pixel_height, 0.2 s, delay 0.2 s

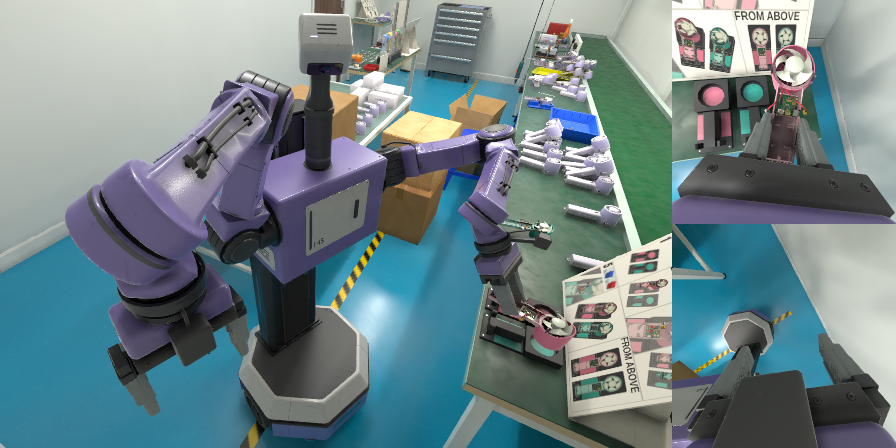R -139 376 210, 0 100 0, -75 0 -67, 94. L 400 560 474, 43 81 -40, -68 0 -73, 35. Base. Camera 720, 3 61 79, 100 -5 0

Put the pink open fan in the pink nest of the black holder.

R195367344 L512302160500500500465 B501500591
